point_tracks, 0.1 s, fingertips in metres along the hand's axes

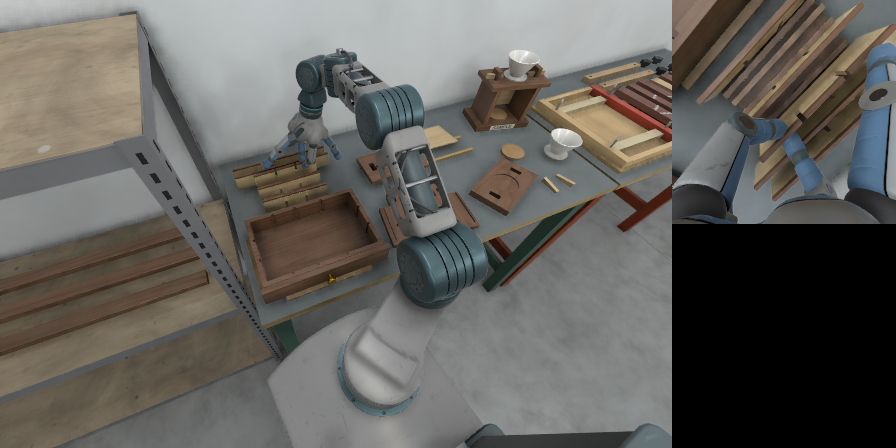R -96 -187 897, -18 63 75, -38 -75 54, 0, tips 0 -8 156, 111 0 148, 0 9 157, -111 0 148. Base. Head -30 54. Camera 1548, 0 -59 -81
0: (307.7, 125.5, 0.807)
1: (304.2, 162.7, 0.892)
2: (302.1, 158.5, 0.902)
3 thumb: (0.000, -0.008, 0.156)
4 index: (0.111, 0.000, 0.148)
5 middle: (0.000, 0.009, 0.157)
6 ring: (-0.111, 0.000, 0.148)
base: (0.000, 0.000, 0.000)
head: (-0.526, 0.944)

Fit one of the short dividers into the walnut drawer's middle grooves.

0: (306.4, 111.2, 0.771)
1: (303.0, 151.5, 0.856)
2: (300.7, 147.2, 0.866)
3 thumb: (0.000, 0.020, 0.135)
4 index: (0.104, 0.000, 0.153)
5 middle: (0.000, -0.032, 0.120)
6 ring: (-0.104, 0.000, 0.153)
